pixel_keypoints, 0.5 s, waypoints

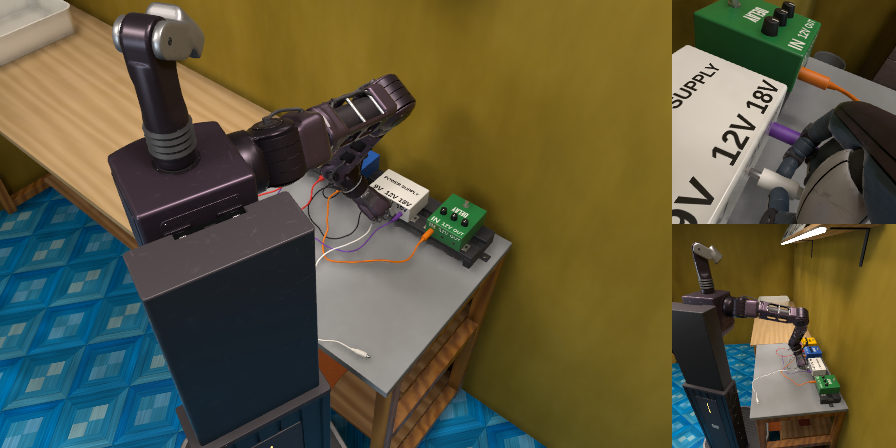R 119 -27 1505, 22 37 90, 74 54 -40, 2, tips 14 28 90, 16 47 92, 6 38 53, -8 36 47, -18 35 43. Base. Camera 1136, 0 -68 -73

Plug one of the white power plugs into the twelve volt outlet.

R539450502544477501549482503t504524484i505478482m500500500r499500500l501499500 B500500500
